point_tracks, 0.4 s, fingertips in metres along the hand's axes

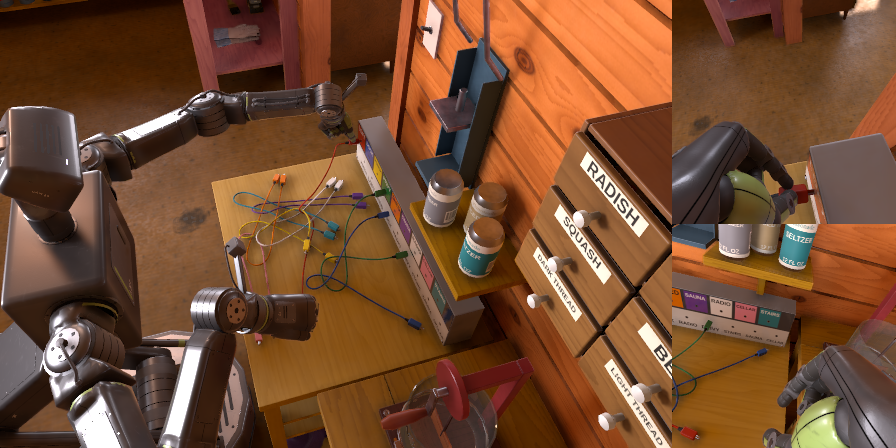R -73 163 983, -3 28 96, 100 -3 4, 12, tips 15 28 124, 15 66 125, 7 44 74, -10 40 66, -22 40 59. L 44 -240 1488, 49 60 63, 43 47 -77, 0, tips 14 -42 122, 16 -58 125, 7 -45 63, -11 -43 56, -22 -42 51. Base. Camera 1125, 1 -62 -78
0: (291.9, 302.8, 0.868)
1: (286.2, 312.1, 0.983)
2: (303.9, 311.4, 0.984)
3 thumb: (0.015, 0.028, 0.124)
4 index: (0.015, 0.066, 0.125)
5 middle: (0.007, 0.044, 0.074)
6 ring: (-0.010, 0.040, 0.066)
7 little: (-0.022, 0.040, 0.059)
10: (329.2, 105.1, 1.412)
11: (352.3, 138.1, 1.480)
12: (349.1, 135.7, 1.495)
13 thumb: (0.014, -0.042, 0.122)
14 index: (0.016, -0.058, 0.125)
15 middle: (0.007, -0.045, 0.063)
16 ring: (-0.011, -0.043, 0.056)
17 little: (-0.022, -0.042, 0.051)
base: (0.000, 0.000, 0.000)

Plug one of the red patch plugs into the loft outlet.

0: (292.1, 302.9, 0.868)
1: (286.3, 312.1, 0.983)
2: (304.0, 311.4, 0.984)
3 thumb: (0.014, 0.028, 0.125)
5 middle: (0.007, 0.043, 0.073)
10: (330.2, 104.9, 1.412)
11: (353.4, 137.9, 1.480)
12: (350.1, 135.4, 1.496)
13 thumb: (0.018, -0.057, 0.116)
14 index: (0.022, -0.030, 0.110)
17 little: (-0.022, -0.042, 0.050)
